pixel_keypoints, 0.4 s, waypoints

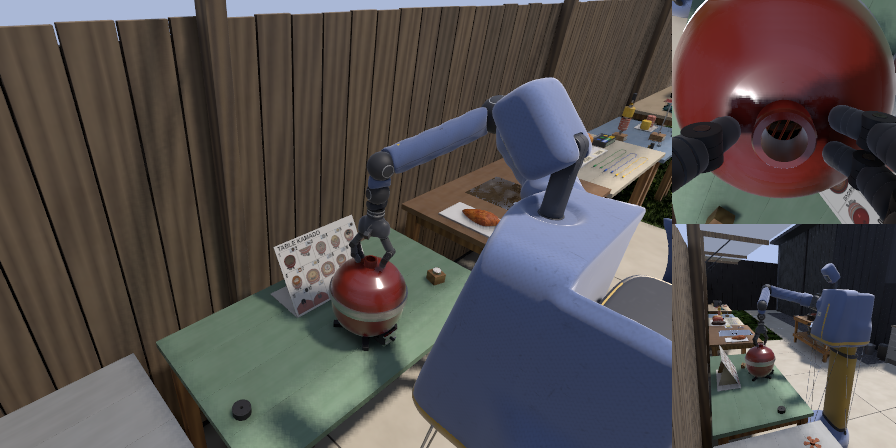R 124 125 1523, -4 86 51, -89 -27 38, 65, tips 0 -45 176, 15 43 178, -15 42 178. Base. Camera 1211, 3 -86 -51

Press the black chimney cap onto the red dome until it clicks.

R536500487546550486520538489t500493500i500507500m500508500 B500500500
